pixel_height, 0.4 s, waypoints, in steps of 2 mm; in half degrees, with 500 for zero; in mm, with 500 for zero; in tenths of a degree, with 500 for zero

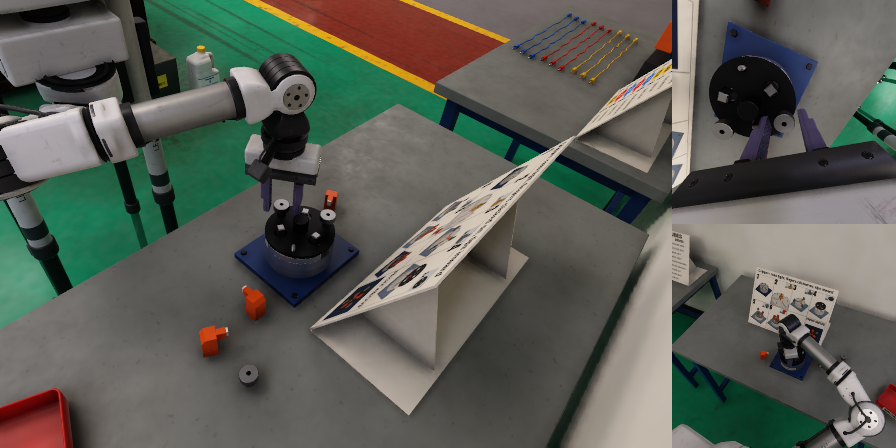R -32 524 555, 0 100 0, -99 0 11, 38. Base. Camera 1467, 8 71 70, 99 -12 0

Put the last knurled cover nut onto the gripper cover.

R280193490500489500500 B500500500
